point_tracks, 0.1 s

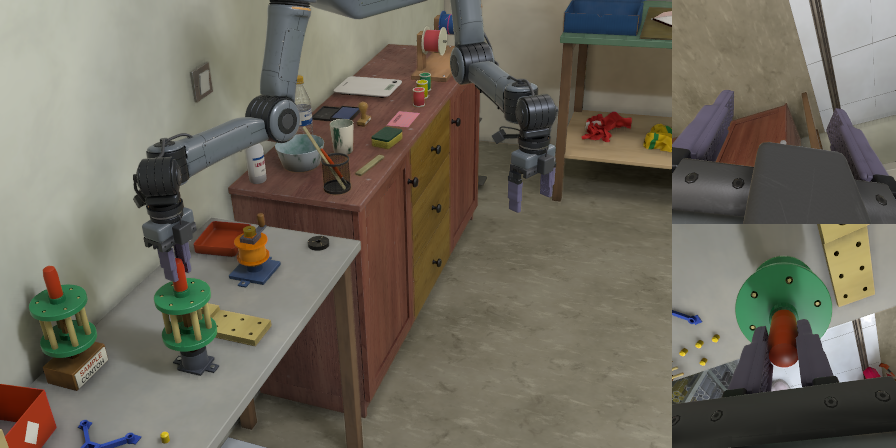R -316 92 1606, 7 87 49, 56 -44 70, 27. L 441 -59 1823, 7 87 49, -79 35 -50, 94. Base. Camera 1092, -7 -87 -49
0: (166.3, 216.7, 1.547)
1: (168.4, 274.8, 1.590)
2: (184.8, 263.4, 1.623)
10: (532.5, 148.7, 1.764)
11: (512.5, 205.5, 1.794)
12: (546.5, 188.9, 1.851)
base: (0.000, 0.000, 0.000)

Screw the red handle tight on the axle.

0: (166.6, 216.7, 1.547)
1: (166.9, 272.2, 1.598)
2: (187.0, 265.9, 1.614)
10: (532.7, 148.7, 1.763)
11: (512.7, 205.5, 1.794)
12: (546.6, 188.9, 1.851)
